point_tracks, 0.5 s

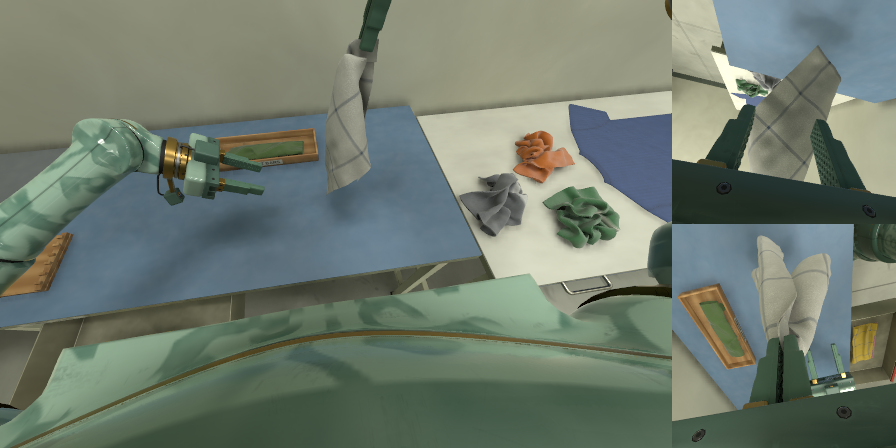R 46 -270 326, -24 48 84, 15 88 -46, 2. L -165 -95 465, 80 11 59, -23 -86 46, 52. Base. Camera 1478, 0 -47 -88
0: (409.2, -103.6, 0.225)
1: (365.0, 33.8, 0.331)
2: (368.3, 41.4, 0.321)
10: (186.4, 161.5, 0.393)
11: (254.3, 164.2, 0.481)
12: (256.5, 190.8, 0.448)
base: (0.000, 0.000, 0.000)

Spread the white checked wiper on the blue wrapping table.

0: (409.3, -103.8, 0.225)
1: (365.1, 33.7, 0.331)
2: (368.3, 41.2, 0.321)
10: (186.4, 161.5, 0.393)
11: (254.2, 164.2, 0.481)
12: (256.5, 190.8, 0.448)
